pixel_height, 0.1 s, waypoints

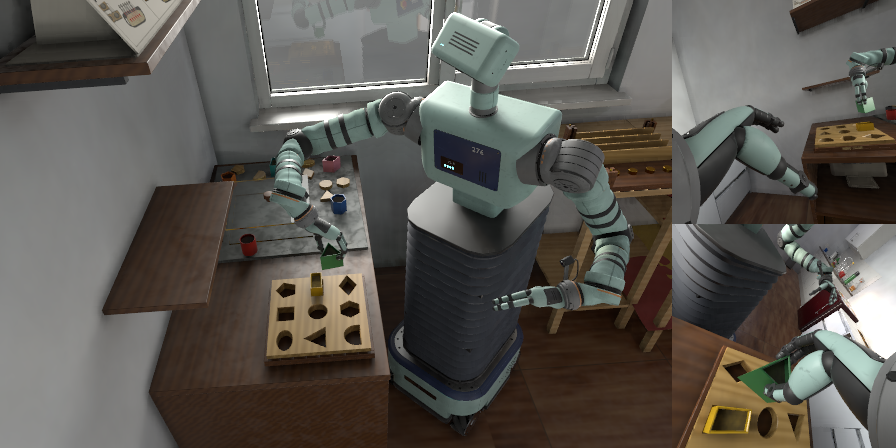R -59 838 912, 0 100 1, 93 0 -37, 34, tips 12 16 104, 21 64 105, 5 62 105. L 344 842 725, -73 62 30, 67 53 52, 81, tips 13 10 103, 18 -89 104, 3 -90 105. Base. Camera 1005, -4 63 78, 100 6 0

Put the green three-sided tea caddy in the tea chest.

R323276158499533501485t501523493i496487497m500487496 L506301163498500499500 B500500500
